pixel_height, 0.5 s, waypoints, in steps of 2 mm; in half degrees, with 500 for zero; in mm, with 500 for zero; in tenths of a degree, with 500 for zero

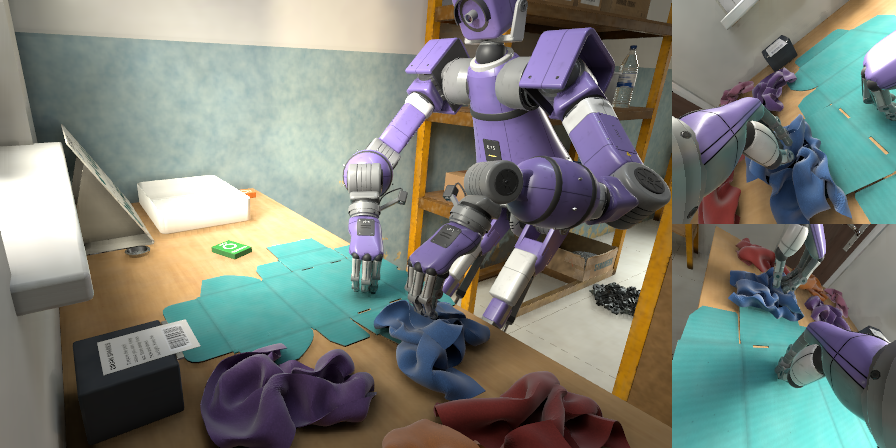R 76 398 769, 0 100 -1, -3 -1 -100, 0, tips 14 46 123, 21 50 125, 4 49 124, -13 51 122. L 155 349 618, 0 100 0, 84 0 54, 7, tips 15 -36 124, 22 -57 125, 4 -58 125, -12 -59 121. Base. Camera 1155, 1 33 94, 100 -2 0

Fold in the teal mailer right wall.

R368288375501500500500t505526486i498483492m500493496r500500500 L425312395500499500537t500521500i499479500m500480500r500484500 B500500500
